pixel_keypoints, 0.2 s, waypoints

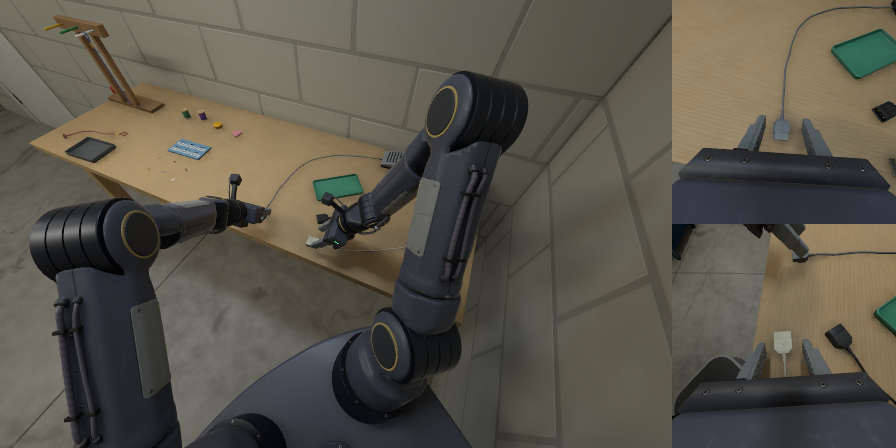R -49 37 776, -62 31 72, 28 -77 58, 52. L -246 -46 840, 21 -10 97, 95 25 -18, 52. Camera 690, 0 -60 -80

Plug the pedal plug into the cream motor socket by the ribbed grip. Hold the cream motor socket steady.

R508501510 L402482512434482510414475510
